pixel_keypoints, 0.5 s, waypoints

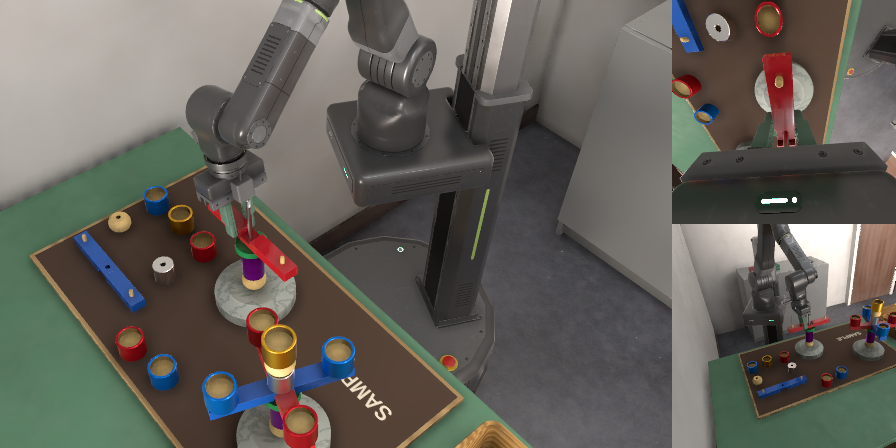R -165 0 1329, 8 77 64, 75 -47 46, 27. Base. Camera 1147, 2 -69 -73

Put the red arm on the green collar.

R392418503390513500418489504 B499500500
